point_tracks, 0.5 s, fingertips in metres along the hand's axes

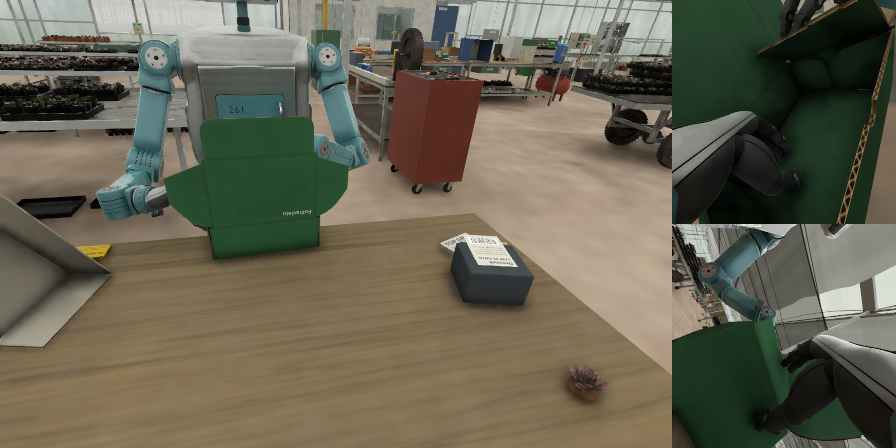R -279 -34 789, 85 53 -2, 53 -84 -11, 77, tips 16 0 125, 21 92 125, 4 93 125. L -132 16 875, -17 85 50, 26 -45 85, 29, tips 16 -27 123, 21 -71 125, 4 -70 124. Base. Camera 1287, 3 -87 -49
0: (168.9, 180.0, 0.792)
1: (202.3, 225.8, 0.794)
2: (223.2, 189.8, 0.784)
3 thumb: (0.016, 0.000, 0.125)
4 index: (0.021, 0.092, 0.125)
5 middle: (0.004, 0.093, 0.125)
10: (287.5, 186.9, 0.815)
11: (286.5, 225.1, 0.896)
12: (278.9, 234.1, 0.854)
13 thumb: (0.016, -0.027, 0.123)
14 index: (0.021, -0.071, 0.125)
15 middle: (0.004, -0.070, 0.124)
base: (0.000, 0.000, 0.000)

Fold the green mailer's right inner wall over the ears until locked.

0: (183.8, 172.3, 0.778)
1: (204.5, 225.5, 0.789)
2: (234.5, 200.9, 0.794)
3 thumb: (0.015, 0.006, 0.126)
4 index: (0.021, 0.088, 0.126)
5 middle: (0.004, 0.091, 0.125)
10: (287.9, 190.2, 0.820)
11: (287.4, 226.8, 0.905)
12: (278.9, 237.3, 0.859)
13 thumb: (0.015, -0.023, 0.124)
15 middle: (0.004, -0.072, 0.125)
